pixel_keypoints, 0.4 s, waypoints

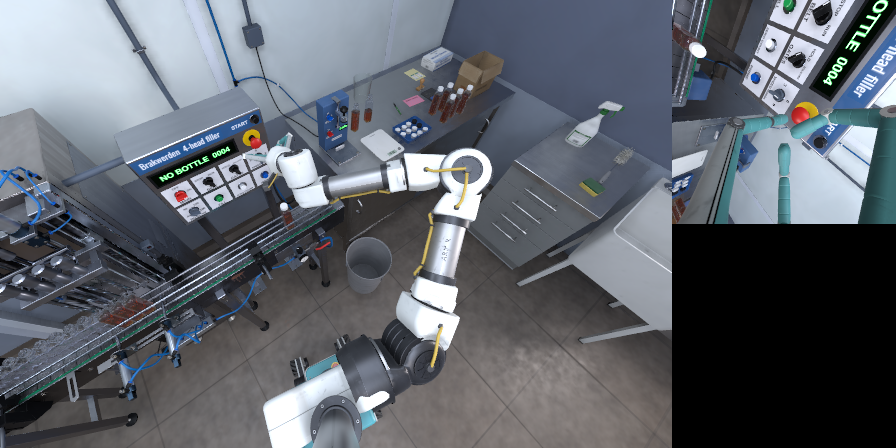R -230 -223 863, -48 -30 82, -32 -81 -49, 9, tips 0 1 199, 13 8 146, -14 8 146. Base. Camera 1998, 0 -51 -86

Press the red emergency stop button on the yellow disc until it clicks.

R439399507431403508426387503i501500500m500500501 B500500500
